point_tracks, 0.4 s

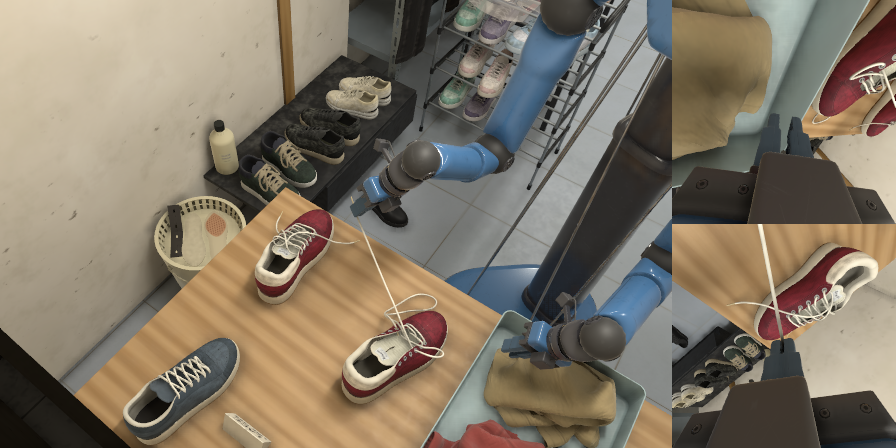R 50 -34 1299, -52 41 75, -76 19 -62, 2. L 368 260 1216, -46 26 85, -79 -56 -26, 12. Base. Camera 2039, 2 -59 -81
0: (389.0, 183.3, 1.209)
1: (361.0, 207.1, 1.306)
2: (353.7, 208.8, 1.292)
10: (555.8, 342.5, 1.114)
11: (505.4, 343.5, 1.212)
12: (516.4, 351.3, 1.220)
base: (0.000, 0.000, 0.000)

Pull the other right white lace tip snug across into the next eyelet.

0: (372.1, 141.3, 1.242)
1: (345.3, 168.2, 1.338)
2: (338.7, 169.0, 1.325)
10: (547.8, 336.6, 1.106)
11: (500.0, 342.8, 1.204)
12: (512.1, 349.8, 1.211)
